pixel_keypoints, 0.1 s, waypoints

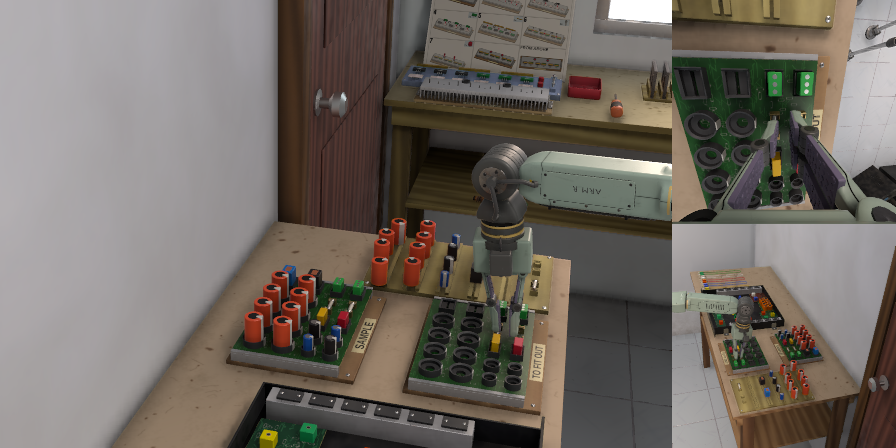R 262 148 1478, 10 91 40, 97 1 -26, 14. Base. Camera 809, 3 -90 -43

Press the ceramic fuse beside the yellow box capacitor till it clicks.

R664541501656644501678646501 B500500500
